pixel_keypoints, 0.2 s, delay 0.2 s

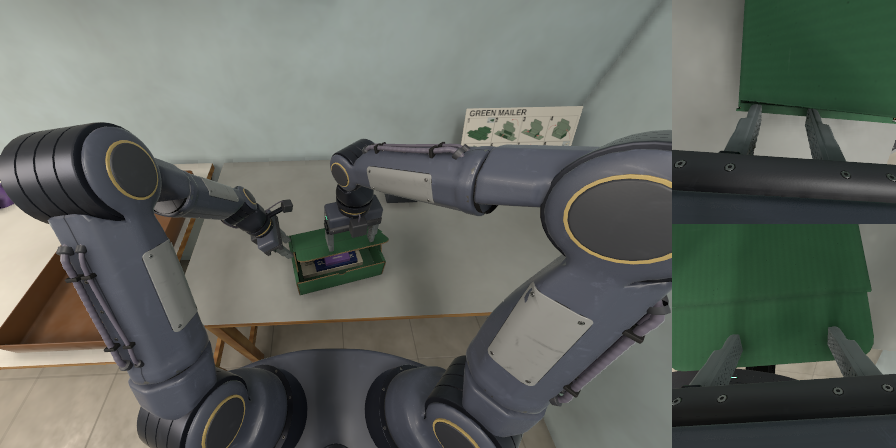R 35 39 600, 0 61 79, 96 -21 16, 88. L -143 68 747, 36 49 79, 27 76 -59, 45. Base. Head 0 52. Camera 721, 0 -61 -79

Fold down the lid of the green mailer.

R519531594498578582535563578 L428505505452546509450523501 B500500500 E500500
